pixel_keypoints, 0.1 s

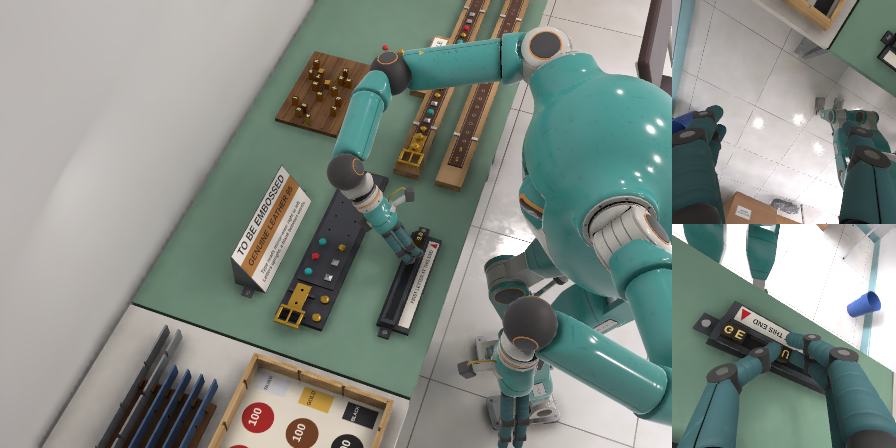R 158 57 1631, 60 67 44, 8 49 -87, 6, tips 0 -12 145, 12 10 146, -12 12 147. L 259 272 1242, 0 60 80, -9 -80 60, 126, tips 0 75 145, 12 -74 147, -12 -74 147. Base. Camera 1394, 0 -60 -80

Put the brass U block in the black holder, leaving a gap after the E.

R541485503574539502575546505t500502499i500500500m500496499 L676705500 B500500500
